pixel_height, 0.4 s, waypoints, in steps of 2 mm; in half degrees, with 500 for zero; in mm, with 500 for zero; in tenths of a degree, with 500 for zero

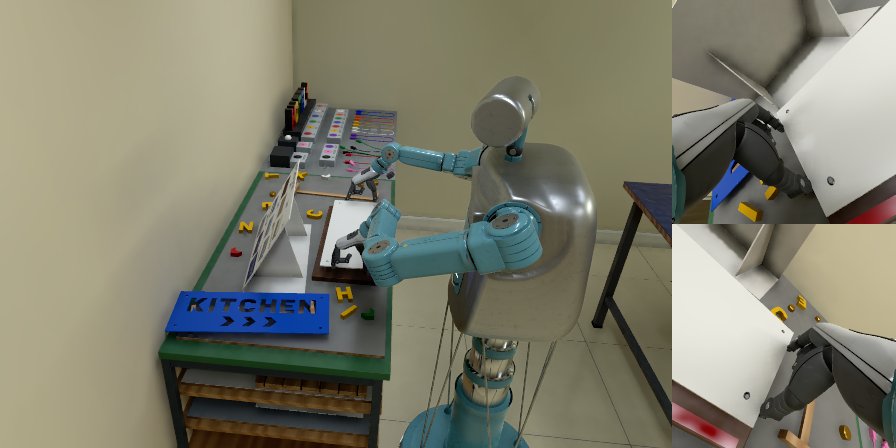R 116 931 1778, 1 100 0, -99 1 13, 63, tips 11 -4 123, 15 104 124, 6 44 74. L 57 929 1337, 1 100 -3, 99 -1 -10, 58, tips 15 6 123, 16 -92 127, 7 -43 74. Base. Camera 1820, 1 50 86, 100 -2 0

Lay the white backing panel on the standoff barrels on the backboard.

R360202441499500500501t510500500i504505498m500500500 L348265443502502500496t505499500i504505501m500499499 B500500500
